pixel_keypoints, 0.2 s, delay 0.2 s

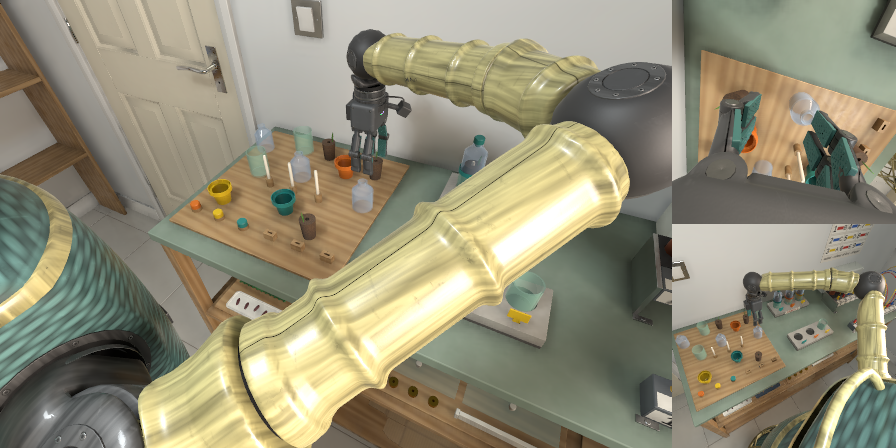R 78 -154 861, 6 72 69, -47 63 -61, 68. Camera 627, -5 -71 -70

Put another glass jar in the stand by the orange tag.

R501305576512361568495387572
